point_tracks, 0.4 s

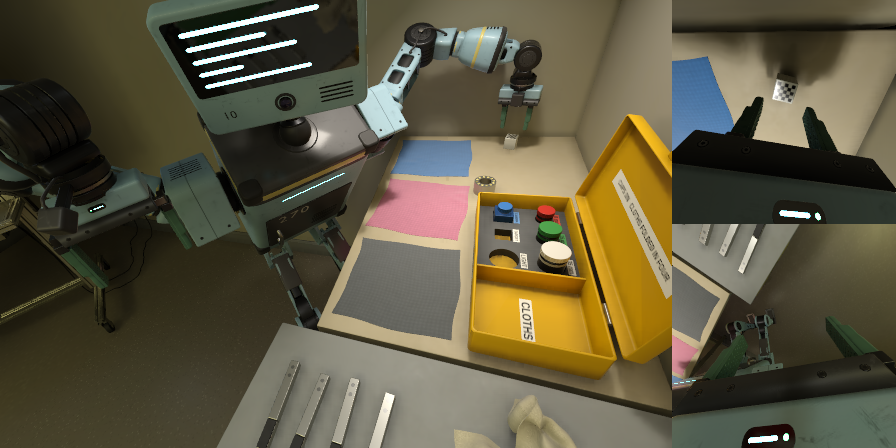R -280 50 466, 17 76 63, -85 43 -30, 110. L 585 -326 1047, 16 76 63, 82 25 -52, 56. Base. Camera 1397, -16 -76 -63
0: (89.6, 189.5, 0.390)
1: (187.1, 237.2, 0.485)
2: (95.4, 278.8, 0.446)
10: (520.5, 86.1, 0.971)
11: (526.3, 124.8, 1.027)
12: (500.6, 122.8, 1.066)
base: (0.000, 0.000, 0.000)

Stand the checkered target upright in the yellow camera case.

0: (89.9, 189.7, 0.390)
1: (187.3, 237.4, 0.485)
2: (95.5, 278.9, 0.446)
10: (520.4, 87.4, 0.983)
11: (526.1, 125.7, 1.038)
12: (500.7, 123.5, 1.078)
